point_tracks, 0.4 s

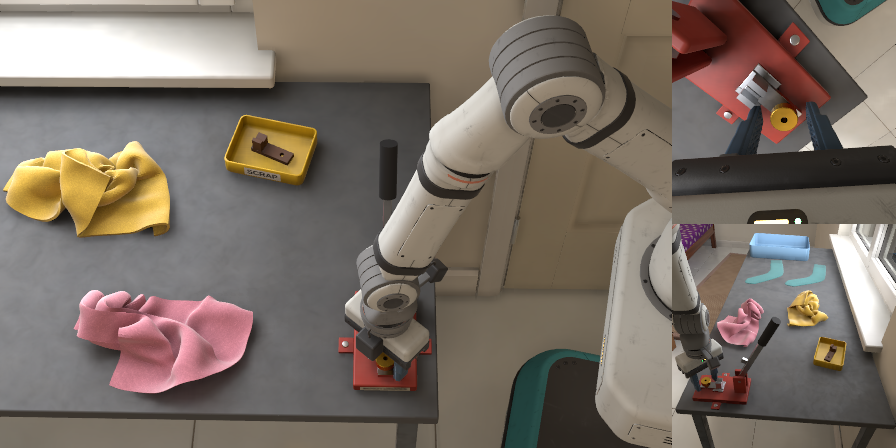R 69 189 1544, 2 56 83, 73 56 -39, 45. Camera 1426, -2 -56 -83
0: (385.9, 316.7, 1.444)
1: (367.2, 344.5, 1.556)
2: (402.3, 372.8, 1.531)

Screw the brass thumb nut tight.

0: (386.8, 301.3, 1.411)
1: (365.7, 331.5, 1.522)
2: (402.5, 359.4, 1.498)
